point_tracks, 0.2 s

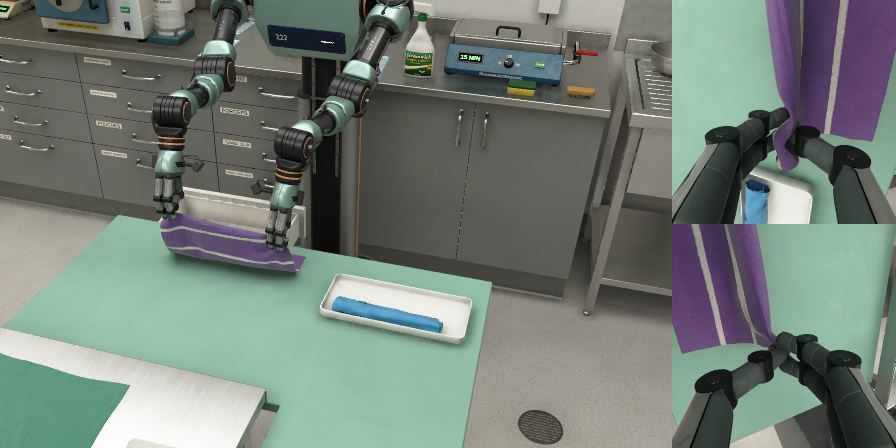R -387 -26 1657, -6 98 16, -27 14 -95, 0, tips 0 -6 144, 12 2 147, -12 2 146. L -135 44 1640, -18 95 26, 27 -21 94, 0, tips 0 7 146, 12 -3 147, -12 -5 148. Base. Camera 1884, 1 -84 -55
0: (170.1, 160.4, 1.637)
1: (171.0, 211.3, 1.666)
2: (166.8, 212.4, 1.647)
3: (0.000, -0.006, 0.144)
4: (0.012, 0.002, 0.147)
5: (-0.012, 0.002, 0.146)
10: (284.8, 192.3, 1.608)
11: (278.1, 241.2, 1.649)
12: (275.1, 243.3, 1.630)
13: (0.000, 0.007, 0.146)
14: (0.012, -0.003, 0.147)
15: (-0.012, -0.005, 0.148)
base: (0.000, 0.000, 0.000)

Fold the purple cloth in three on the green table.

0: (169.1, 162.7, 1.634)
1: (169.1, 214.0, 1.659)
2: (164.9, 214.8, 1.640)
3: (0.000, 0.017, 0.130)
4: (0.012, -0.018, 0.135)
5: (-0.012, -0.015, 0.136)
10: (283.9, 194.6, 1.605)
11: (276.5, 244.0, 1.642)
12: (273.5, 245.8, 1.624)
13: (0.000, -0.021, 0.129)
14: (0.012, 0.018, 0.135)
15: (-0.012, 0.018, 0.135)
